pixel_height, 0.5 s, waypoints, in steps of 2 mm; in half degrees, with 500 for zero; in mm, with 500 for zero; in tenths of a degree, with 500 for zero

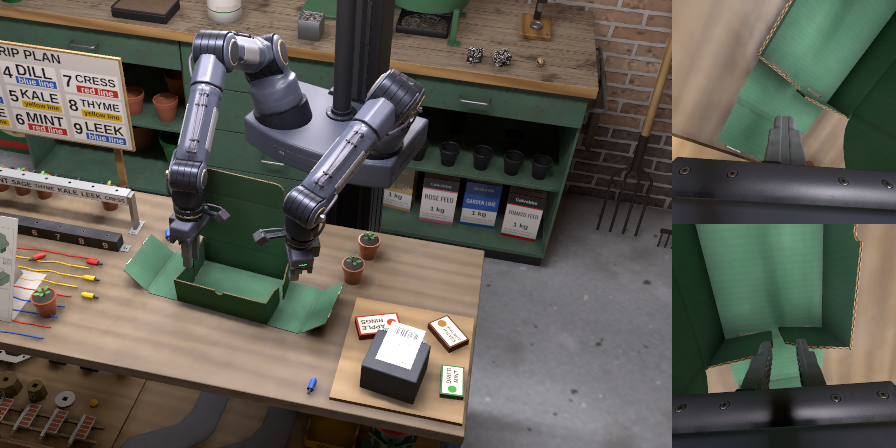R -297 1261 1341, -3 99 -12, -30 -13 -94, 26. L -51 1212 1245, -10 99 14, -19 -15 97, 0. Base. Camera 2160, 2 65 76, 100 -4 0

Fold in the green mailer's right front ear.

R190259445502500500501 L315277475507457491500 B500500500
